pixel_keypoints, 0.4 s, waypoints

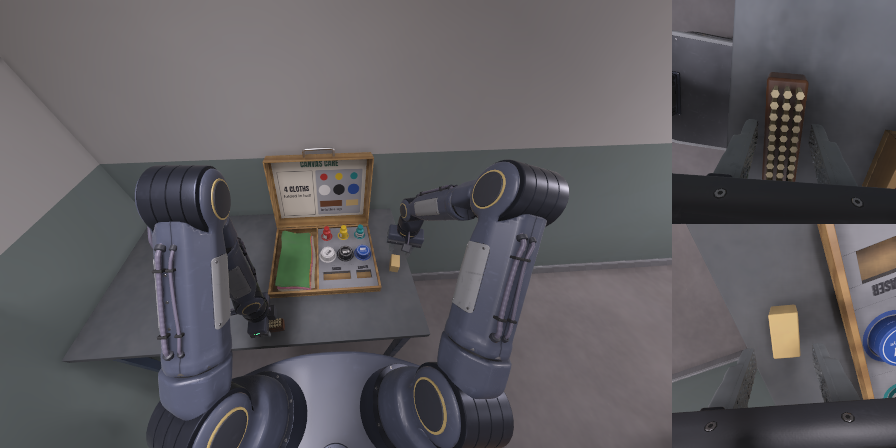R 230 103 817, 0 66 75, -98 -15 13, 50. L -220 323 716, 0 66 75, -14 -74 65, 45. Base. Head -3 49. Camera 780, 0 -66 -75

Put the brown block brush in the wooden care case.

R569510500 L421628499431635494430662505 E501500
